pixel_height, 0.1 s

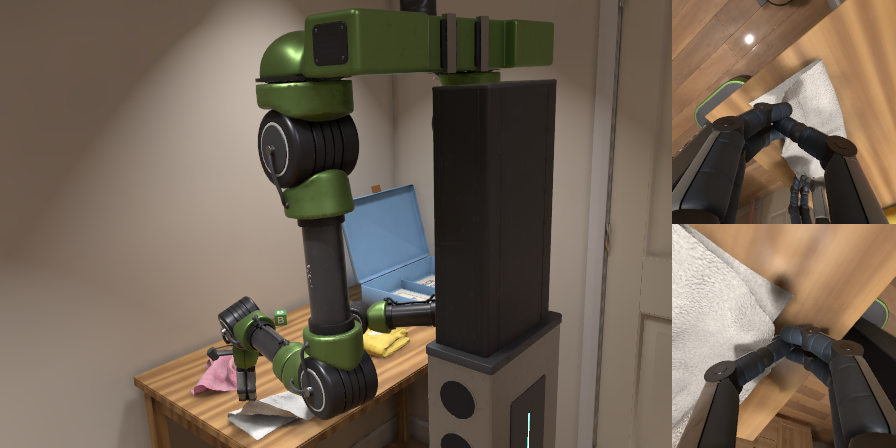R -56 768 1303, -3 100 0, 98 3 -18, 0, tips 0 -2 139, 12 5 143, -12 7 144. L -237 694 1223, -5 100 4, -8 -4 100, 0, tips 0 -2 139, 12 -1 143, -12 -1 143. Base. Camera 782, -1 24 97, 100 5 0

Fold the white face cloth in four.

R327402015t500514493i500487494m500484493 L247395089t500481487i500518490m500518490 B500500500
